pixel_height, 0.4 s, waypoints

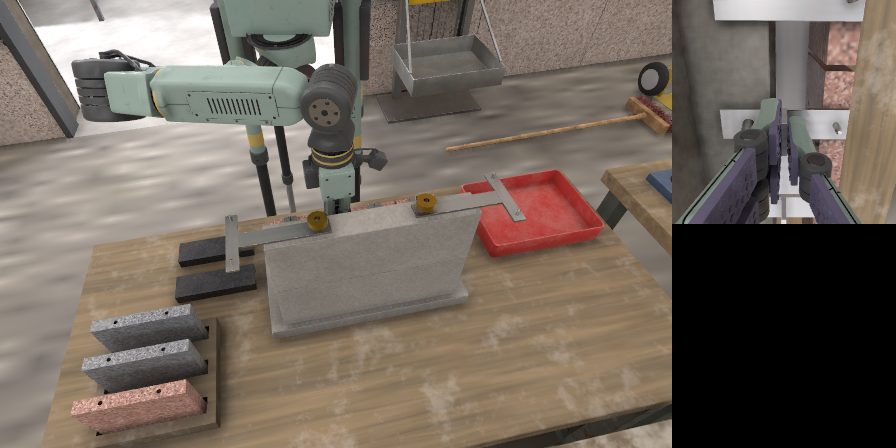R -20 542 485, 0 100 0, -19 0 98, 3. Base. Camera 711, -3 75 66, 100 4 0

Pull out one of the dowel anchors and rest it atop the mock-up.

R337172292500500500497 B500500500
